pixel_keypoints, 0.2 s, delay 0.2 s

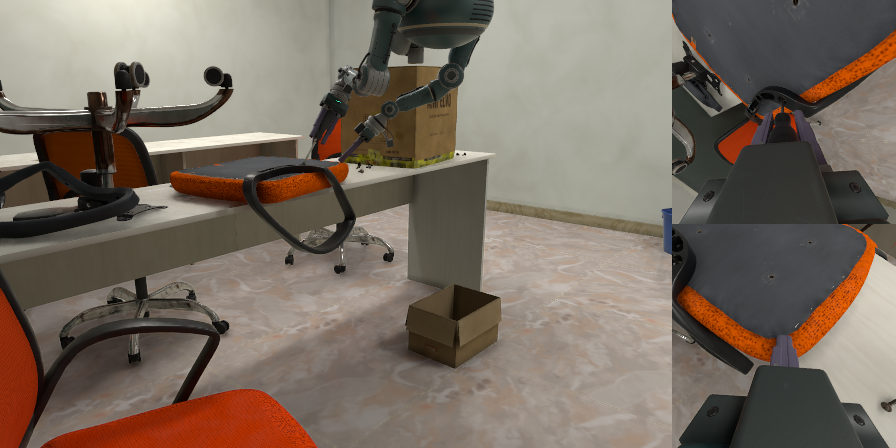R 21 -221 1812, -69 70 17, -2 -26 97, 0. L -55 -270 1649, -42 88 -22, 81 47 35, 31. Camera 1075, -1 -97 -25

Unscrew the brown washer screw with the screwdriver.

R530368501505407501505405501 L487321510479373503474369507
